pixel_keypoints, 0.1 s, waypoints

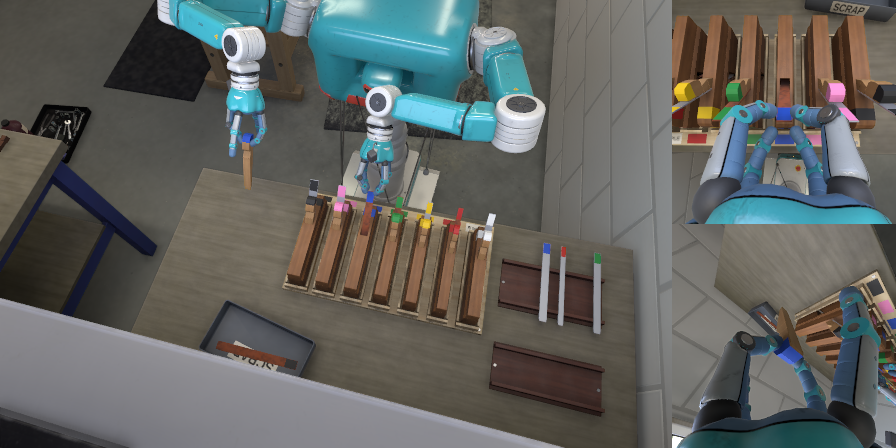R -210 -195 1034, -8 85 53, 97 20 -17, 11, tips 0 -10 120, 76 0 122, 0 14 121, -75 0 122. L 89 -89 1097, -10 90 42, -85 15 -51, 25, tips 0 19 123, 19 0 123, 0 -20 123, -19 0 124. Base. Camera 1126, -7 -43 -90

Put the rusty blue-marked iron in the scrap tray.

R409298500406374499415376501t500526479i499500501m500460460r500500500 L541390512528460515539458509t500494500i493500500m500506500r507500500 B500500500
